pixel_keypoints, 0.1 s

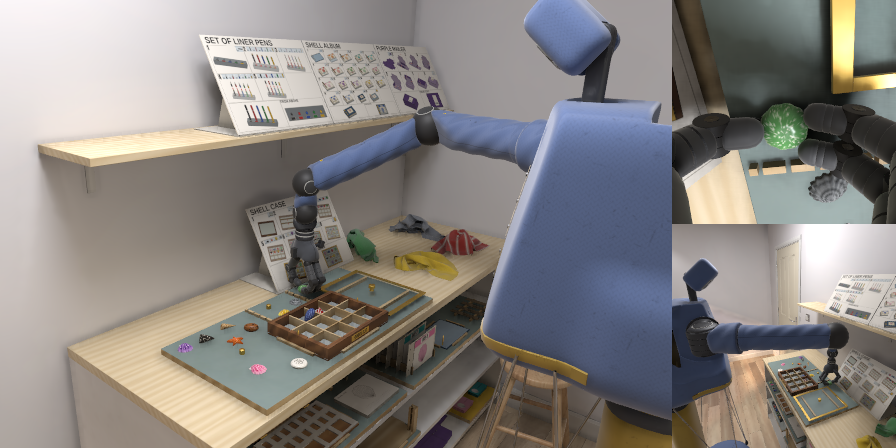R -107 213 1774, -4 95 30, 66 25 -70, 27, tips 0 -27 158, 15 24 160, -15 22 160. Base. Camera 772, 3 -95 -30

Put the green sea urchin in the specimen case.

R467544500463592498470598502t500501499i500498499m500499500 B500500500
